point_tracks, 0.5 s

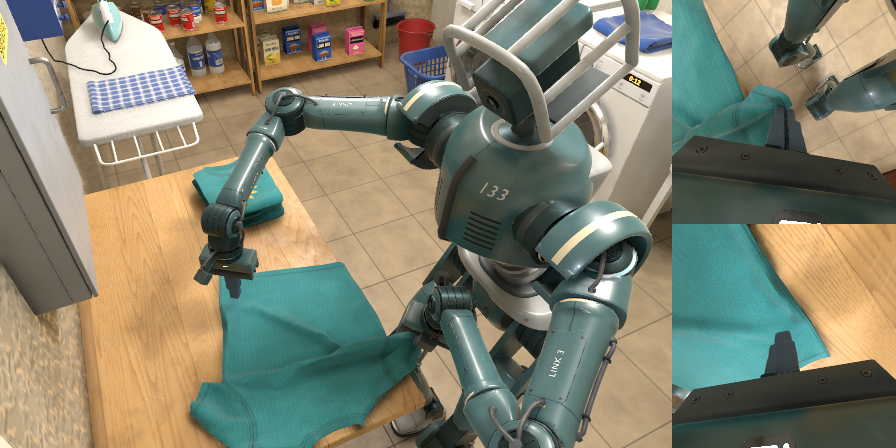R -222 149 1129, 0 74 67, -98 -12 13, 0. L 174 241 1055, -10 50 86, 91 40 -12, 2. Base. Camera 928, 0 -74 -68
0: (226.6, 252.3, 1.048)
1: (238.5, 291.4, 1.127)
2: (229.8, 290.1, 1.130)
10: (435.4, 320.6, 0.952)
11: (424.7, 342.5, 1.054)
12: (414.6, 337.8, 1.057)
base: (0.000, 0.000, 0.000)

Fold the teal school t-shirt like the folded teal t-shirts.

0: (217.3, 234.4, 1.097)
1: (229.8, 272.0, 1.178)
2: (221.0, 272.6, 1.177)
10: (435.5, 320.6, 0.952)
11: (424.7, 342.4, 1.054)
12: (414.6, 337.8, 1.057)
